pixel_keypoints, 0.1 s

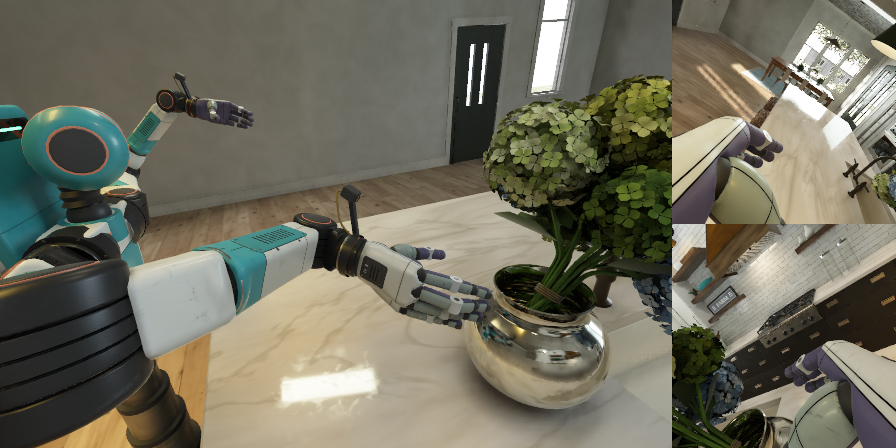R 170 70 429, 97 9 24, 19 38 -90, 93, tips 15 -9 122, 21 103 119, 4 104 123, -13 104 120, -28 100 99. L -315 -332 945, 68 53 -50, -70 27 -66, 93, tips 15 10 122, 21 -103 119, 4 -105 123, -13 -106 119, -28 -102 98. Camera 496, -9 -91 -40

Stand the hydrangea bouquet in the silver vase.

R540564503601544498643606509t500499500i500501499m500501500r500501500l500501499 L379319500381340500414338500
